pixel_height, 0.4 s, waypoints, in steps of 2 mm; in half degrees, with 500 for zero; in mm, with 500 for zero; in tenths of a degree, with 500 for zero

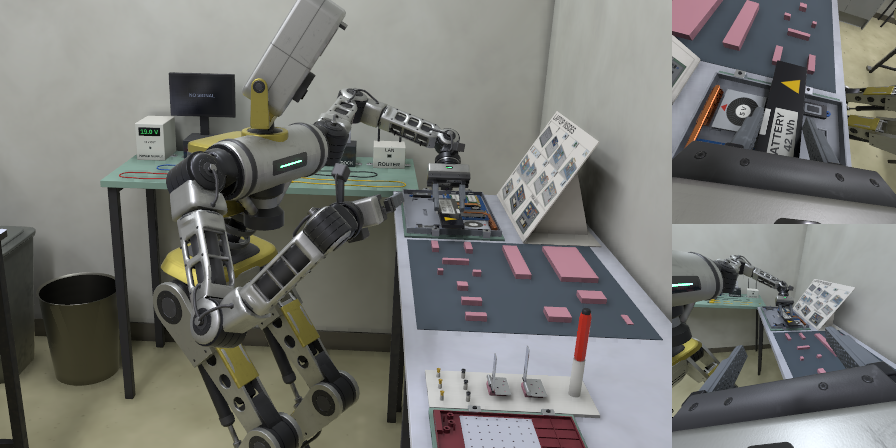R 73 407 1309, 38 8 92, 87 -36 -32, 110. L 309 557 1803, -4 65 -76, -100 0 5, 55. Base. Camera 1415, 1 32 95, 100 -2 0

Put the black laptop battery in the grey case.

R369205504 L431196429500500500494 B500500500
